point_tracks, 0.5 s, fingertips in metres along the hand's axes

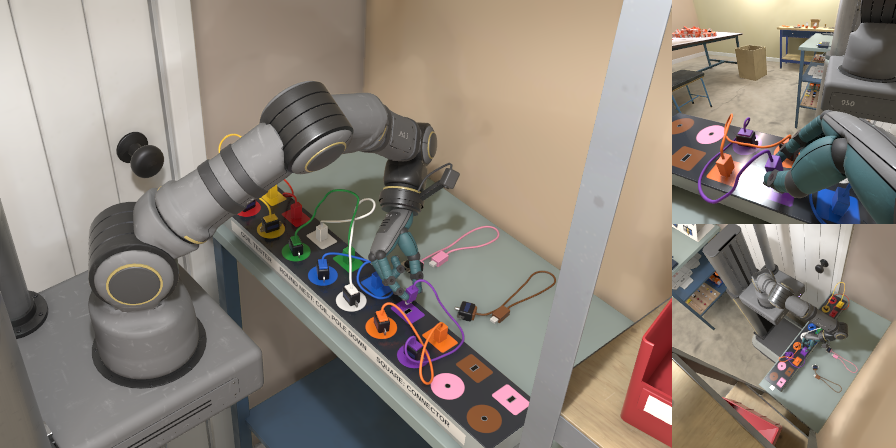R 104 94 1276, 40 91 7, -82 39 -42, 5, tips 12 27 105, 14 50 105, 5 38 53. Base. Camera 1838, 1 -76 -65
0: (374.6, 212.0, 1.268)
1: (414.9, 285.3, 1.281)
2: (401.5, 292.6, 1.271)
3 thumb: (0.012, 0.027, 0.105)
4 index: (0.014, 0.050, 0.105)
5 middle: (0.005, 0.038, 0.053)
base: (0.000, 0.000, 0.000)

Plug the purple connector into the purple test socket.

0: (369.7, 220.0, 1.274)
1: (412.5, 291.5, 1.287)
2: (402.0, 298.0, 1.278)
3 thumb: (0.013, 0.036, 0.102)
4 index: (0.015, 0.041, 0.103)
